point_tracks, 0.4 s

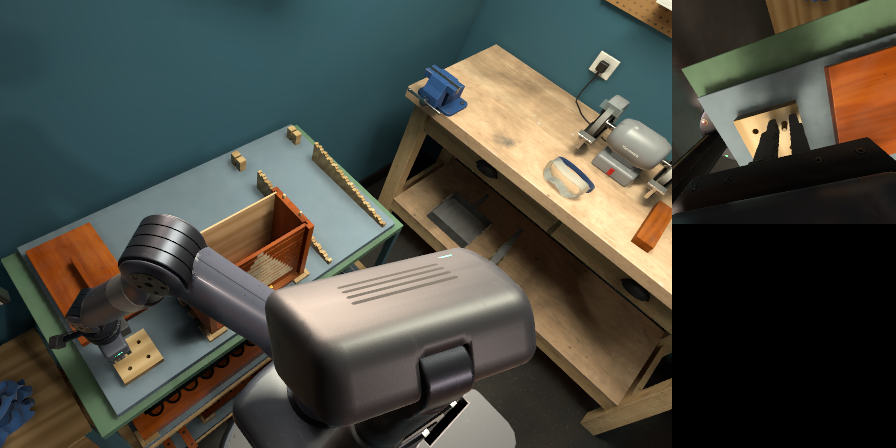R -506 295 1044, -17 58 80, -66 -67 35, 17. Base. Camera 1146, 17 -58 -79
0: (103.3, 330.3, 0.949)
1: (119.7, 356.9, 1.038)
2: (111.8, 344.5, 1.051)
base: (0.000, 0.000, 0.000)

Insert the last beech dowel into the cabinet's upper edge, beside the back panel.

0: (103.5, 330.0, 0.949)
1: (117.9, 353.9, 1.041)
2: (113.7, 347.2, 1.048)
